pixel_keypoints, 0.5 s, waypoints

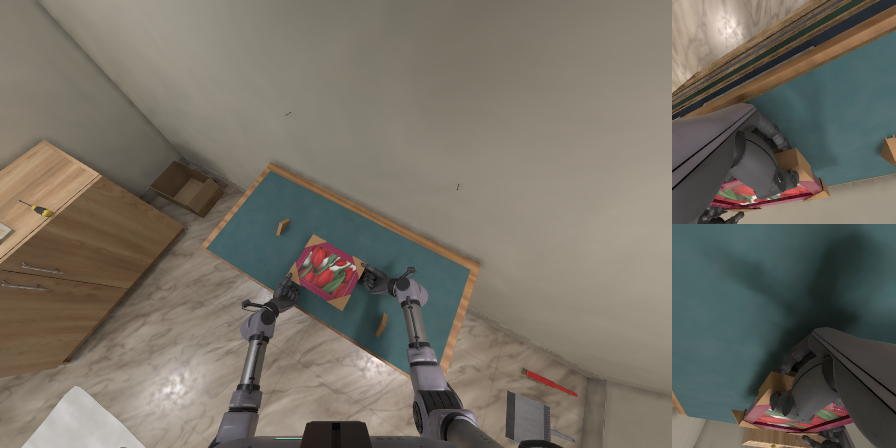R 107 175 895, -77 -56 30, -12 58 80, 10, tips 15 27 124, 22 61 125, 5 45 63, -12 43 56, -28 40 51. L -174 212 882, 38 -83 40, -22 -50 -84, 11, tips 15 -26 124, 22 -59 125, 5 -45 62, -12 -43 56, -28 -40 51. Base. Head 0 67. Camera 956, 0 -39 -92

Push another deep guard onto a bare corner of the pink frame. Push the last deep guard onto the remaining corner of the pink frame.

R550593500525560494524567505t500497500i500504500m500499500r500500500l500499501 L441623500454576495458580506t500502500i500496500m500500500r500500500l500500500 B500500500
